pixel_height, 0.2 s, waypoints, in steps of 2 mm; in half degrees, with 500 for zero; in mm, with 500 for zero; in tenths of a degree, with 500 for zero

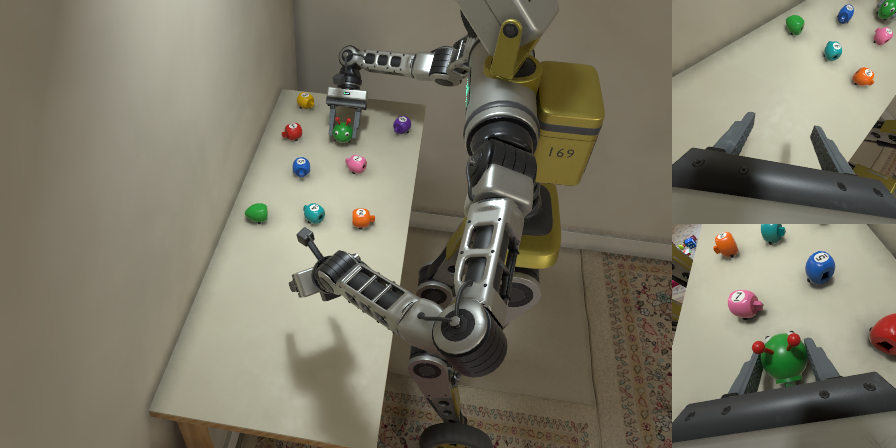R 20 1124 1410, -13 71 -69, -98 0 18, 55. L -45 1021 809, -26 79 56, 91 0 42, 78. Base. Camera 1898, 0 73 69, 100 0 0

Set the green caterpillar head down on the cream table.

R343130402500497500487 L313278439 B500500500
